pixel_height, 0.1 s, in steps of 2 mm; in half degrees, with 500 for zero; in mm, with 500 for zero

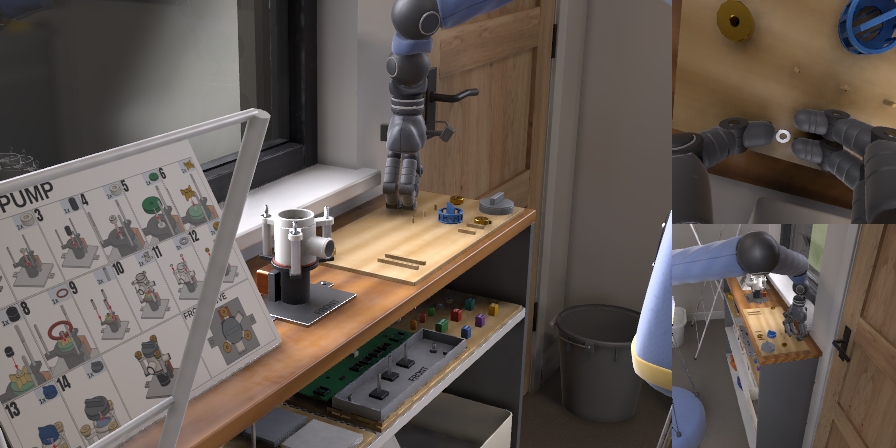R 132 557 1788, 1 100 0, -29 0 -96, 16, tips 0 -20 159, 15 18 160, -15 18 160. Camera 1427, 0 32 95, 100 0 0

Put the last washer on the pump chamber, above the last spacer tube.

R405205435500500500491t500505500i500495500m500495500
